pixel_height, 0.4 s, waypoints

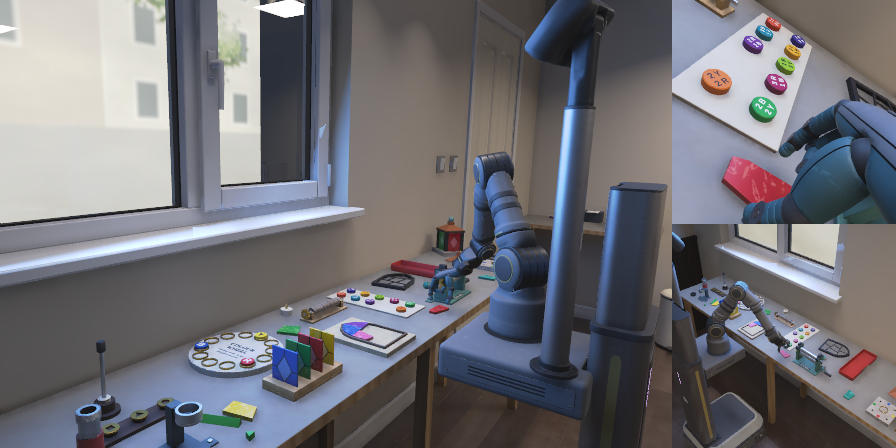R 340 481 1475, -16 97 -16, -71 0 70, 31, tips 13 9 105, 12 70 106, 5 36 63. Base. Camera 524, 0 16 99, 100 -2 0

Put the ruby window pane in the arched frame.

R441300034503501496499t500500500i500500500m500500500 B500500500
